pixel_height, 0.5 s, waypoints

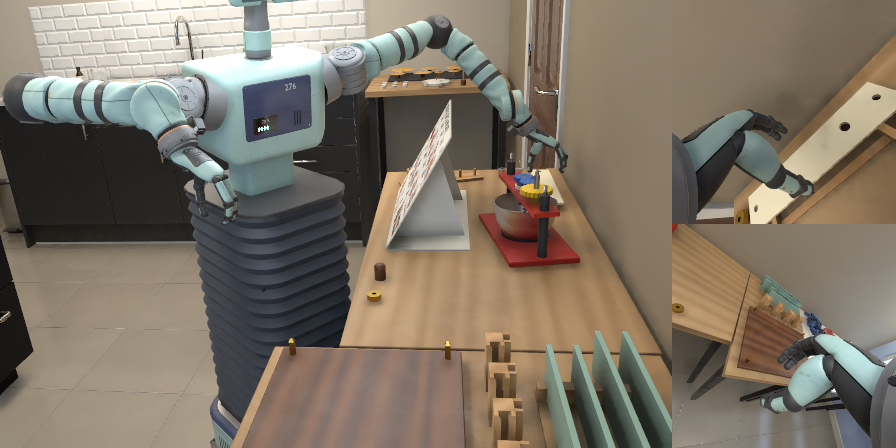R -224 352 982, 0 100 0, 76 0 -65, 46, tips 12 10 105, 20 68 106, 5 69 105. L 542 538 1688, 0 100 0, -99 0 17, 70, tips 12 2 105, 20 -80 106, 5 -80 106. Base. Camera 605, -3 36 93, 100 7 0

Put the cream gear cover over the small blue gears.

R215213253500500500501t500500500i500500500m500499500 L545170060500500500499t500500500i500500500m500500500 B500500500
